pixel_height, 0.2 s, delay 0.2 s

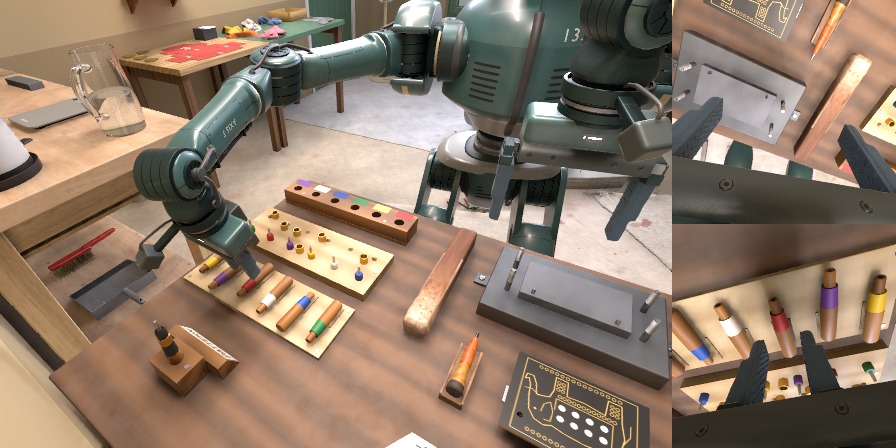R -169 402 415, 17 96 24, -82 0 57, 31. L 236 255 327, 0 100 0, -93 0 37, 110. Base. Camera 455, -3 61 79, 100 5 0

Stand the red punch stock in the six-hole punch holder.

R245276031500500500500 L552216200
